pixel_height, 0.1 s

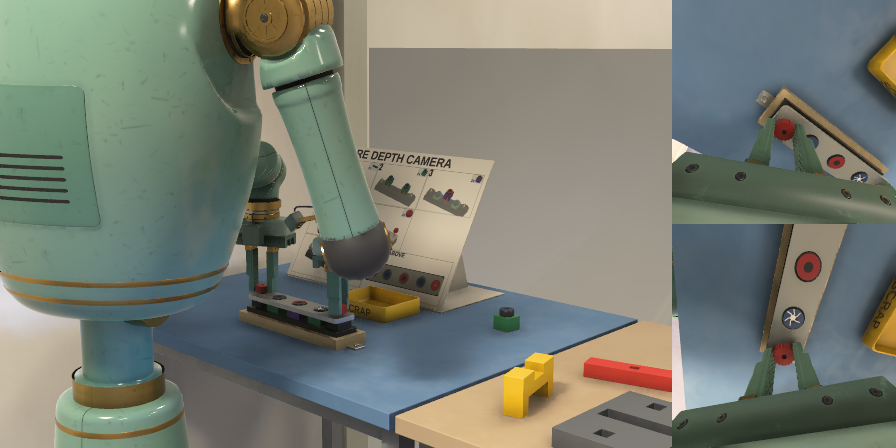R 1 431 1580, 1 100 0, 33 -1 94, 24. L -133 431 1722, -1 100 -1, 93 0 -37, 24. Base. Camera 496, 0 18 98, 100 1 0

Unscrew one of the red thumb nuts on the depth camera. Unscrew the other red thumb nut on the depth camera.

R338304064499449500511 L262283064501456500511
